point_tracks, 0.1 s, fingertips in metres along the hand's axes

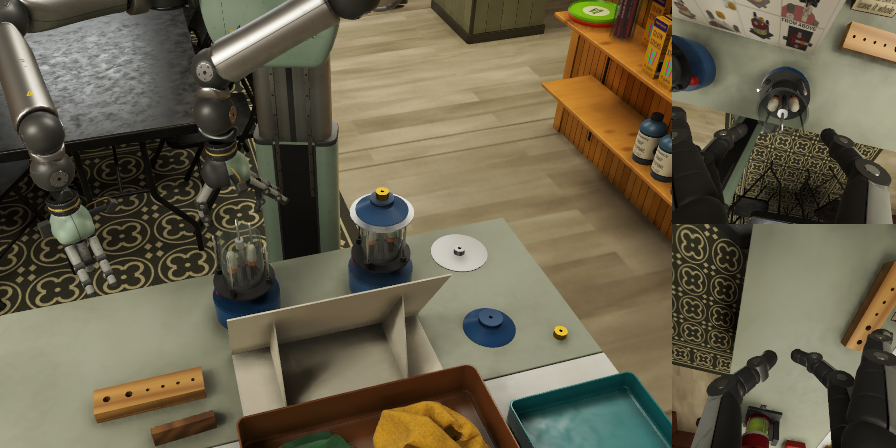R -517 82 1412, 2 78 63, 60 49 -63, 15, tips 0 -17 145, 23 96 135, 0 16 147, -23 103 129. L -207 -22 1391, 5 76 65, -91 30 -29, 85, tips 0 53 145, 23 -103 129, 0 -51 147, -23 -100 132. Base. Camera 1146, -2 -78 -63
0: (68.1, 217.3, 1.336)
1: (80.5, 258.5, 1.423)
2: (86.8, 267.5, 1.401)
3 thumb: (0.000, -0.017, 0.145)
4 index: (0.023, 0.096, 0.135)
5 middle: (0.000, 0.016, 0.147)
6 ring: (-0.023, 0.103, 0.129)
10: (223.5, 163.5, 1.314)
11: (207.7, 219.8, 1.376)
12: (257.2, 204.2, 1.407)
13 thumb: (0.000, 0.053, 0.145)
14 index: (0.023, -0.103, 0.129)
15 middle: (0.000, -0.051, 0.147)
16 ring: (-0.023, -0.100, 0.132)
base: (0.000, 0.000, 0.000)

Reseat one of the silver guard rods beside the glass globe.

0: (68.1, 217.4, 1.336)
1: (80.5, 258.6, 1.423)
2: (86.8, 267.6, 1.401)
4 index: (0.023, 0.100, 0.132)
6 ring: (-0.023, 0.102, 0.129)
10: (219.1, 166.4, 1.304)
11: (207.8, 220.2, 1.374)
12: (252.8, 210.6, 1.386)
13 thumb: (0.000, 0.048, 0.145)
15 middle: (0.000, -0.040, 0.147)
16 ring: (-0.023, -0.102, 0.129)
